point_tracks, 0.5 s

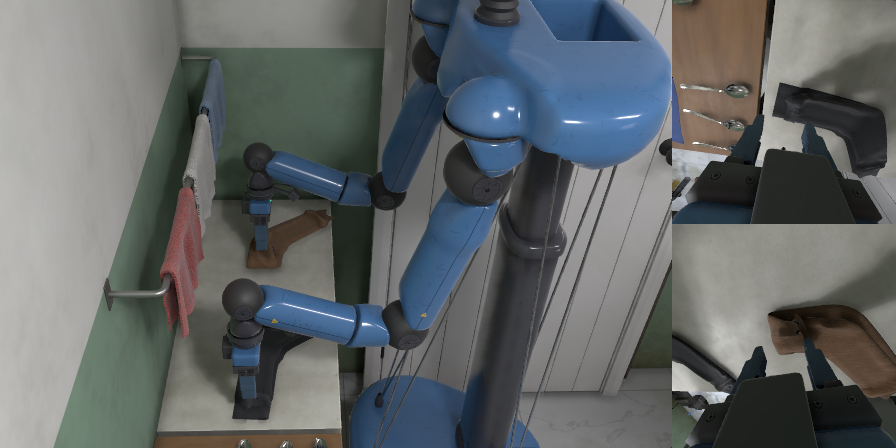R -189 38 1822, -1 88 47, -3 -47 88, 55. L -172 312 1430, -2 79 62, -3 -62 79, 55. Base. Camera 2014, 2 -79 -62
0: (259.3, 195.5, 1.766)
1: (260.2, 245.1, 1.790)
2: (261.9, 230.8, 1.855)
10: (245.3, 337.4, 1.356)
11: (250.0, 364.2, 1.459)
12: (247.7, 393.8, 1.400)
base: (0.000, 0.000, 0.000)

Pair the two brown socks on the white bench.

0: (258.2, 213.3, 1.730)
1: (260.0, 259.8, 1.786)
2: (261.6, 233.6, 1.848)
10: (245.3, 337.4, 1.356)
11: (250.0, 364.2, 1.459)
12: (247.7, 393.7, 1.400)
